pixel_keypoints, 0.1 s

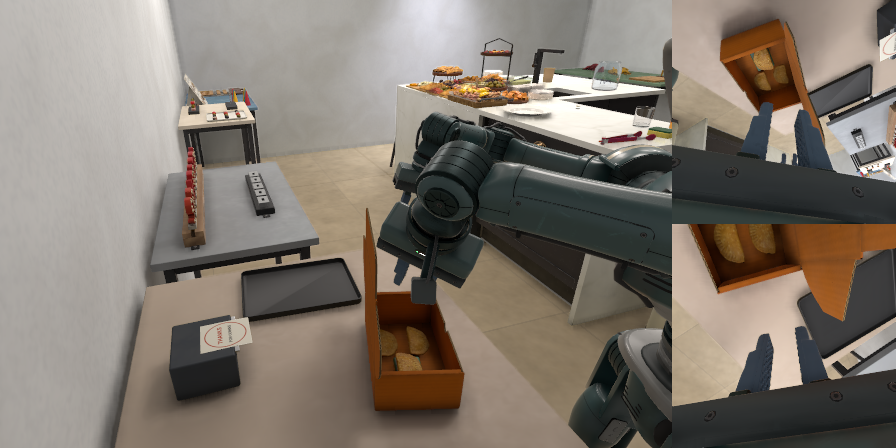R 158 -8 932, -25 87 43, -97 -22 -12, 25. L 105 79 576, -5 58 81, -87 -43 25, 24. Base. Camera 657, -3 -90 -44

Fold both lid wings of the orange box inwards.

R571423507563500507544493507 L588568523548613520578631531 B500500500
